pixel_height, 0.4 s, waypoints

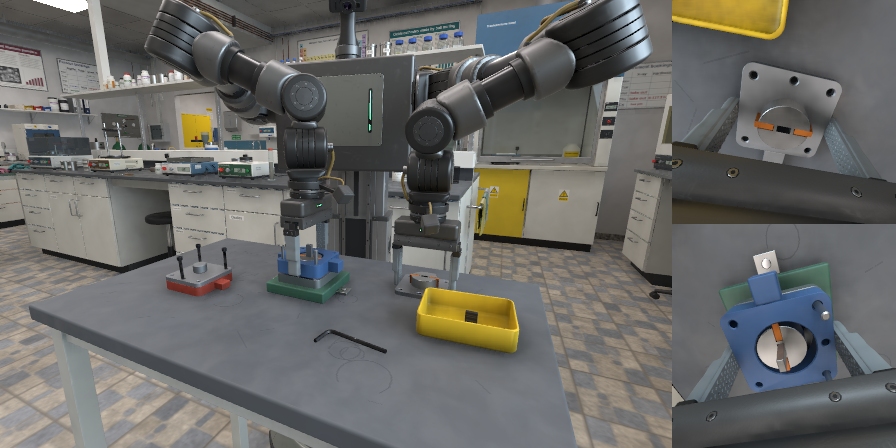R -52 213 612, 0 100 0, -44 0 -90, 92. L 165 254 597, 0 100 0, -90 0 44, 90. Camera 267, 0 23 97, 100 0 0

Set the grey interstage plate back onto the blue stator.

R308260051500500500518 L423281013500500500490
